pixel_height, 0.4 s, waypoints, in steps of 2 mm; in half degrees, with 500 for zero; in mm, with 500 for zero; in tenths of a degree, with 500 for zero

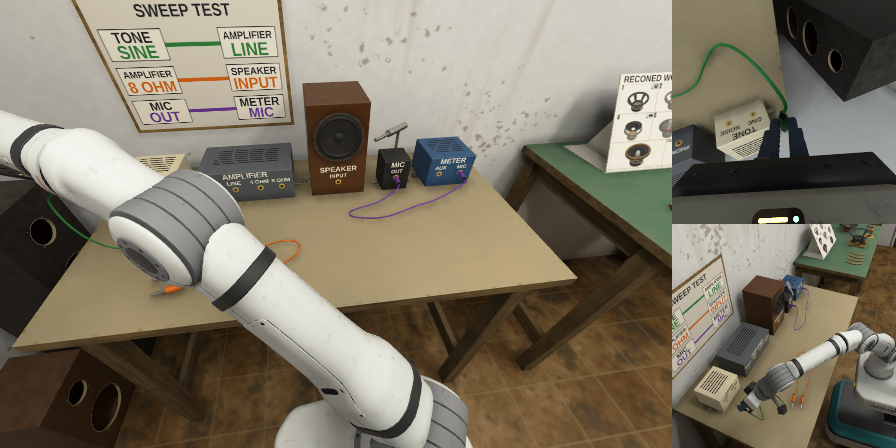R -568 327 471, -33 79 51, -94 -33 -9, 11. Base. Camera 1331, 0 68 73, 100 0 0

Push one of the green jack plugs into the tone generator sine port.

R120202453500497502489 B500500500
